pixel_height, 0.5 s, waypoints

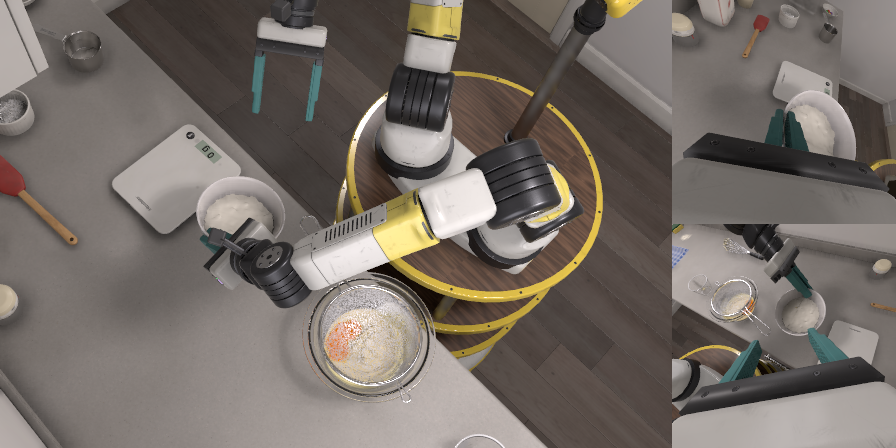R 14 1006 710, -7 76 -64, -99 0 11, 80. L -101 1147 525, -47 71 53, 63 -15 76, 7. Camera 1308, 9 89 44, 99 -10 0

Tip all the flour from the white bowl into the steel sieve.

R282108303 L232270230491518519493
